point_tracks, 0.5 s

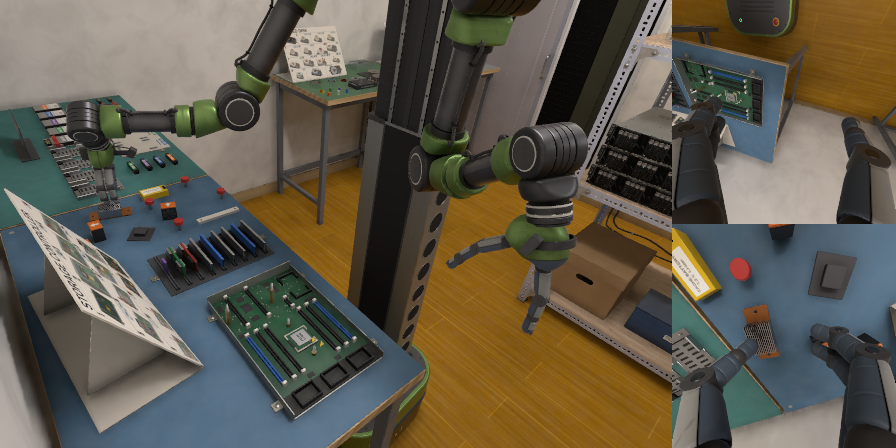R -610 -88 1118, -7 82 56, 32 55 -77, 58, tips 0 -38 145, 12 37 147, -12 37 147. L 253 108 666, -38 73 57, 64 65 -42, 126, tips 0 75 145, 12 -74 147, -12 -74 147. Base. Camera 702, 7 -82 -57
0: (99.7, 150.1, 1.051)
1: (112.5, 183.9, 1.148)
2: (109.6, 198.0, 1.088)
3: (0.000, -0.038, 0.145)
4: (0.012, 0.037, 0.147)
5: (-0.012, 0.037, 0.147)
10: (539.7, 236.9, 0.598)
11: (528.5, 323.4, 0.635)
12: (456.8, 258.8, 0.696)
13: (0.000, 0.075, 0.145)
14: (0.012, -0.074, 0.147)
15: (-0.012, -0.074, 0.147)
base: (0.000, 0.000, 0.000)

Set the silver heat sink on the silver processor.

0: (92.0, 156.4, 1.094)
1: (103.2, 188.4, 1.191)
2: (103.3, 202.1, 1.133)
4: (0.012, 0.038, 0.147)
5: (-0.012, 0.038, 0.147)
10: (539.5, 236.6, 0.598)
11: (528.2, 323.1, 0.636)
12: (456.6, 258.5, 0.697)
